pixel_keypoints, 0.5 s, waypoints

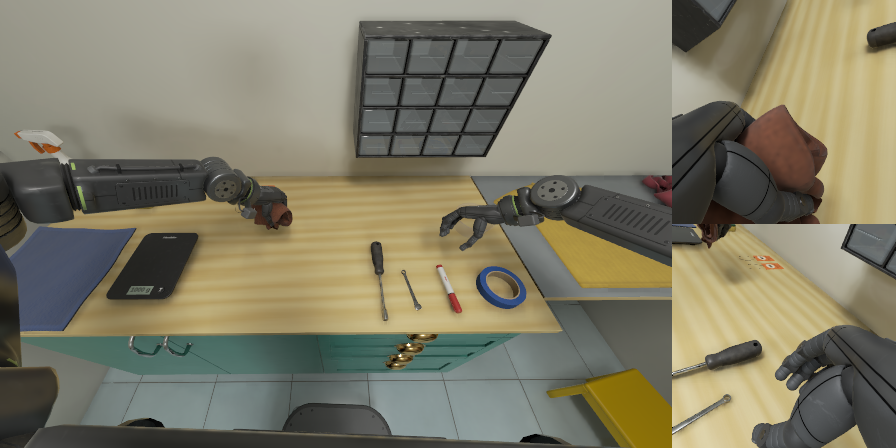R 284 36 574, -34 80 50, -62 -59 52, 40, tips 13 13 104, 18 66 106, 3 65 105, -11 66 102, -23 68 92. L -154 -17 639, 0 66 75, -71 53 -46, 15, tips 13 -17 105, 18 -45 106, 3 -44 105, -11 -40 102, -24 -41 92. Base. Head 2 49. Camera 1497, 0 -66 -75

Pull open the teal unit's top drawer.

R649459493629536491605510498t500500500i500500500m500501500r500500500l500499500 L433437493439492500446486489t500492499i500503499m500501500r500501499l501501499 B448516382
